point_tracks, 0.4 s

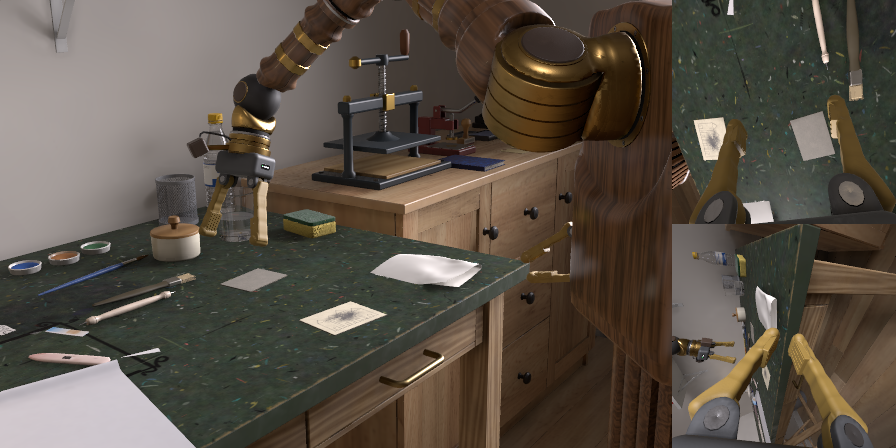R 302 64 1163, -72 29 63, 26 95 -14, 14. L -156 14 1156, -17 98 -3, -76 -11 64, 100. Camera 1176, -3 -96 -26
0: (608.6, 243.4, 1.087)
1: (530.7, 254.2, 1.165)
2: (537.4, 275.8, 1.160)
10: (245.9, 154.2, 1.160)
11: (206.1, 227.5, 1.195)
12: (259.3, 237.1, 1.117)

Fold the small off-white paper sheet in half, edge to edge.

0: (608.6, 243.3, 1.087)
1: (530.7, 254.1, 1.165)
2: (537.4, 275.7, 1.160)
10: (319.9, 153.4, 1.198)
11: (285.0, 227.0, 1.235)
12: (341.8, 232.3, 1.158)
